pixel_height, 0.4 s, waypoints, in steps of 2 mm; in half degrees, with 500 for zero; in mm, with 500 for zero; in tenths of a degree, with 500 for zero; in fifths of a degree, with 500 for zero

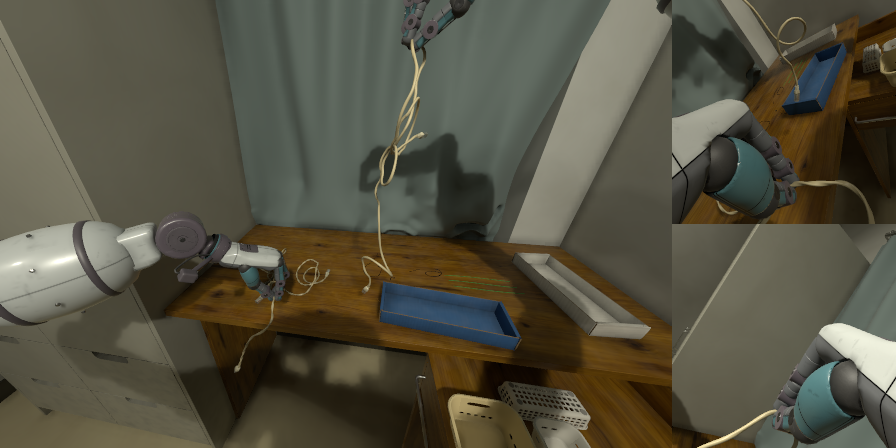R 130 -120 469, -50 82 28, -72 -57 40, 0, tips 20 49 153, 25 63 155, 6 61 153. L -157 409 440, 16 98 8, -88 18 -43, 0, tips 21 -50 153, 31 -62 154, 6 -62 155. Base. Head 14 26. Camera 632, 0 44 90, 100 0 0

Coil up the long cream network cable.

R414034376500500500501t504525490i503482493m501495497 L281298085500500500500t503476491i498514494m501509496 B500500500
